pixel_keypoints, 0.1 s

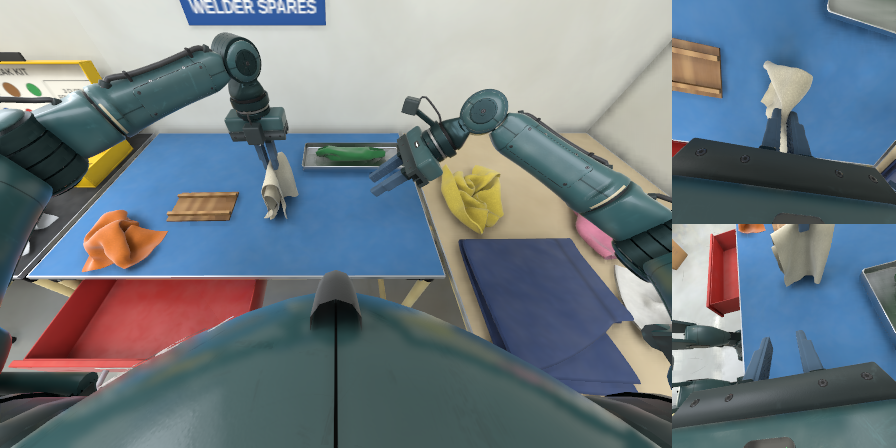R 87 -87 476, -71 43 56, 1 -78 62, 34. L -155 -143 532, 4 62 78, 100 -2 -4, 10. Base. Head 0 52. Camera 1277, 0 -62 -78

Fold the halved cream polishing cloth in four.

R592386500 L399322447427402456416403457 B500500500
